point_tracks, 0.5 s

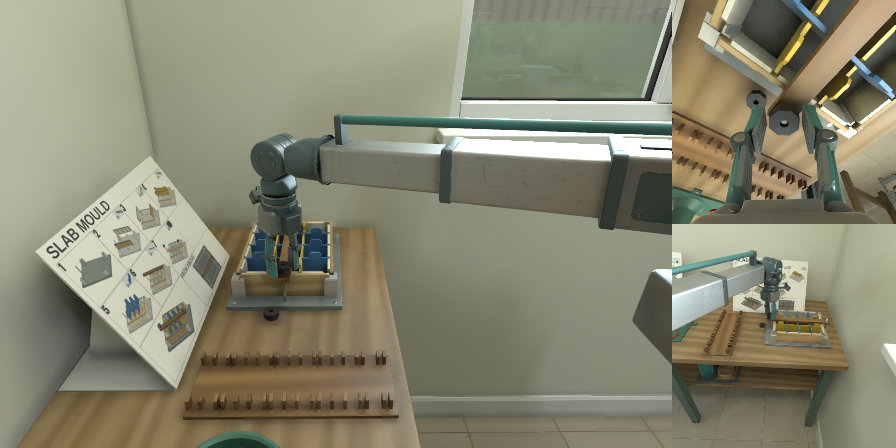R -107 83 872, -1 89 45, 77 -28 57, 38. Base. Camera 567, 1 -89 -45
0: (278.8, 210.2, 0.818)
1: (269.4, 269.3, 0.855)
2: (293.6, 259.7, 0.888)
base: (0.000, 0.000, 0.000)

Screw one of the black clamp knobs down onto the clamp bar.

0: (278.6, 210.2, 0.818)
1: (286.0, 271.7, 0.848)
2: (277.6, 257.5, 0.895)
